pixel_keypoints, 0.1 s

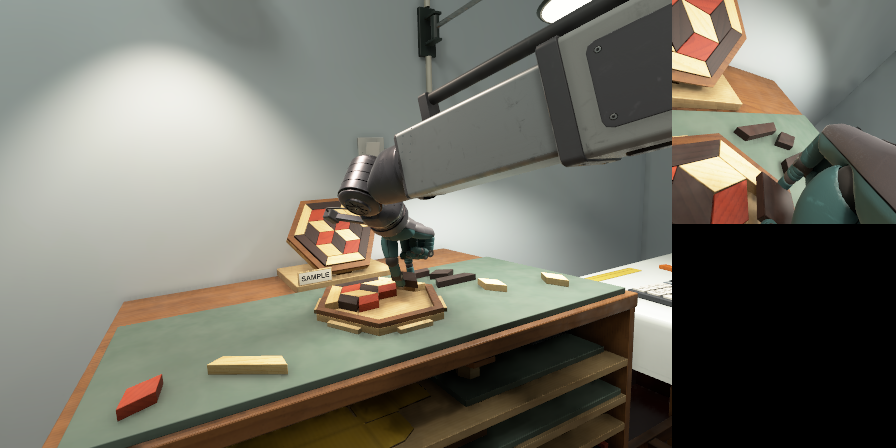R 132 94 648, 19 94 29, 57 -35 74, 12, tips 14 22 122, 15 66 123, 7 33 70, -8 29 65, -16 31 57. Base. Camera 1077, -6 -99 -13

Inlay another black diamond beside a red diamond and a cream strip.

R560487501566580508570573494t501512498i502490498m500500501r500500498l500500501 B500500500
